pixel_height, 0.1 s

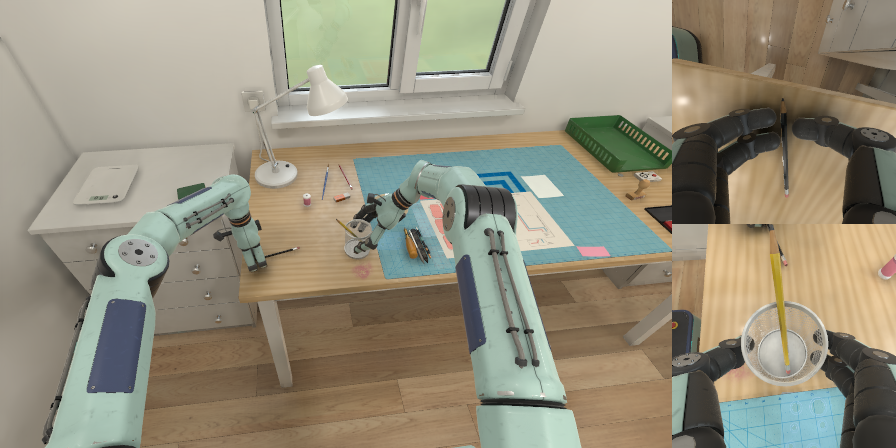R 72 790 753, -59 81 3, 5 0 100, 72, tips 0 -49 177, 15 45 178, -15 46 178. L -249 851 711, 8 100 3, -37 0 93, 14, tips 0 20 158, 15 -18 160, -15 -15 159. Camera 855, 0 70 71, 100 0 0

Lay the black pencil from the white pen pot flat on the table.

R358235065500500500485t500509499i500494499m500493499 L256256016501501500509t500502501i500492501m500495501
